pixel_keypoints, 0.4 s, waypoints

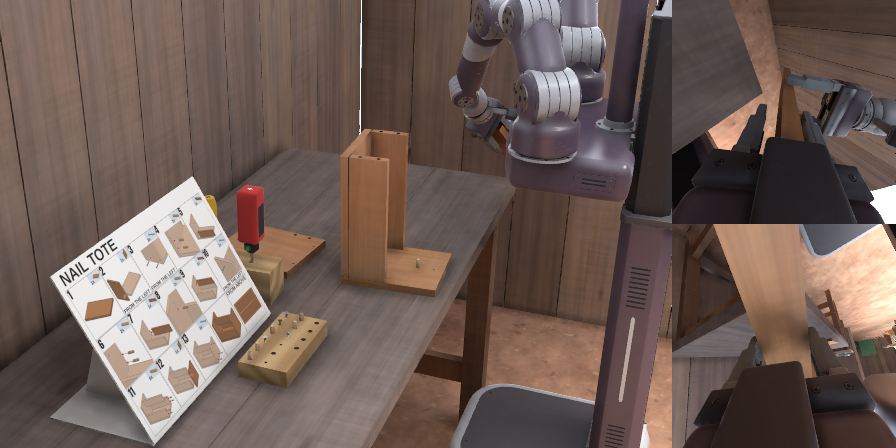R 452 -194 2374, -52 84 -14, 68 31 -67, 65. L 416 -214 2326, 52 44 73, 52 -84 13, 48. Base. Camera 1663, 0 -91 -42

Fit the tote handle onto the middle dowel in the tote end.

R696329500663380498685392501 L645336501670356501656390501 B500500500
